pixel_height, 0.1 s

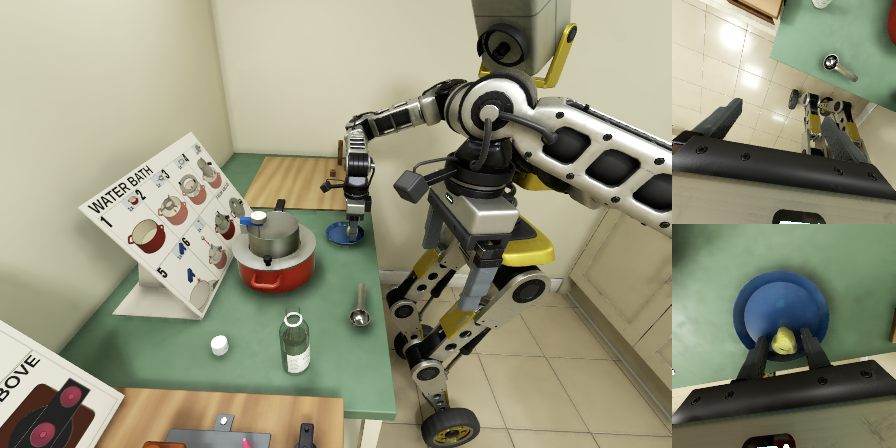R 67 511 743, 0 100 0, 2 0 100, 45. L 160 269 312, 0 100 0, -12 0 99, 110. Base. Camera 530, 2 55 84, 100 -3 0

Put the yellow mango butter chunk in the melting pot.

R352230019500500500497 L447267260
